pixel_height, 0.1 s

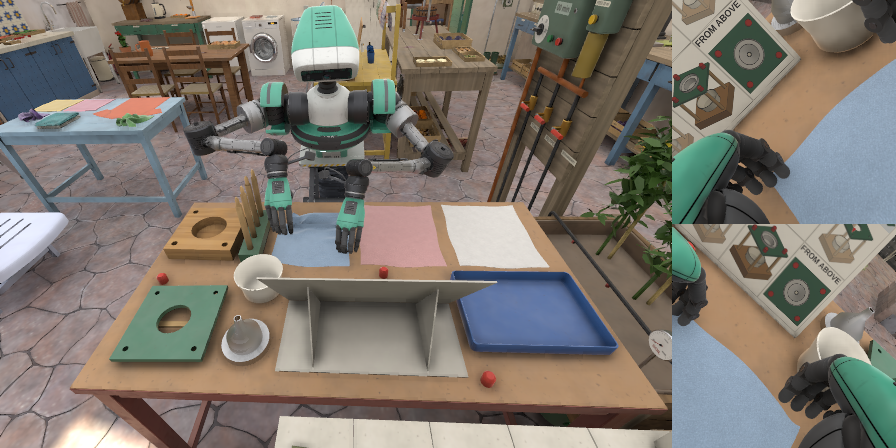R -164 600 747, 2 100 3, 10 3 -99, 64, tips 15 7 125, 21 86 125, 4 86 125, -12 87 122, -27 85 110. L 5 652 717, -1 100 5, 27 -5 96, 64, tips 15 -8 125, 21 -86 126, 4 -87 125, -12 -86 122, -28 -89 109. Base. Camera 696, -2 63 77, 100 3 0

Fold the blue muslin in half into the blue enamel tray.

R289218091497497500501t500500499i500501500m500500500r500500500l499503499 L344232054496501503501t500500500i500500500m500500500r500500500l500500500
